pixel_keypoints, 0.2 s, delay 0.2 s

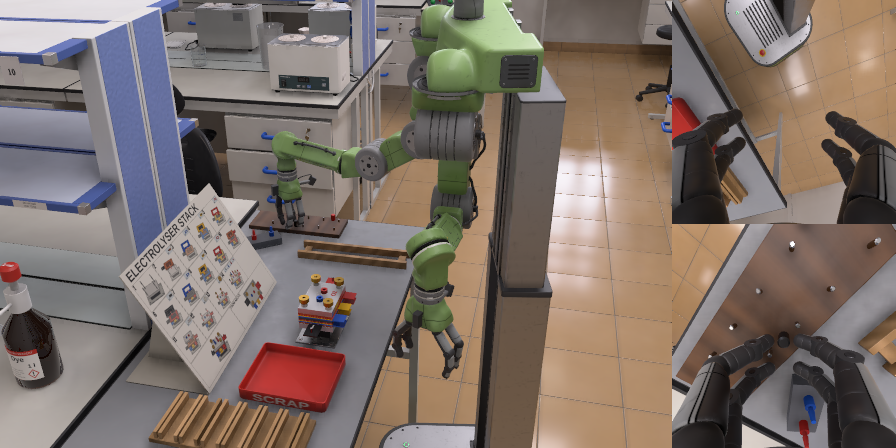R -140 -7 2216, 3 88 47, 44 41 -80, 21, tips 19 -18 146, 18 19 146, -18 18 147, -18 -19 147. L 187 273 1469, 4 88 48, 79 27 -56, 93, tips 18 54 147, 18 -54 147, -18 -55 146, -18 55 147. Base. Camera 1076, -4 -88 -48

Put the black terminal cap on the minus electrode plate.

R453443500451490502458500498t500500500i500501500m500500500r500499500 L591625500614713499566681501t500500500i500499500m500499500r500501500 B500500500
